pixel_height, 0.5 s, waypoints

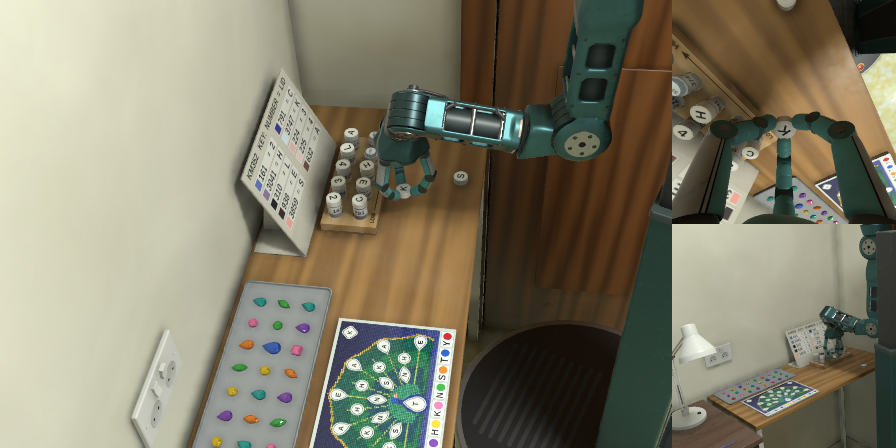R 15 1169 1151, 0 100 -1, 20 -1 -98, 22, tips 0 -19 152, 17 10 152, -17 10 152. Base. Camera 1258, -7 74 67, 100 9 0

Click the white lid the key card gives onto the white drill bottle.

R377146103501497499485t500509496i487492493m512493494
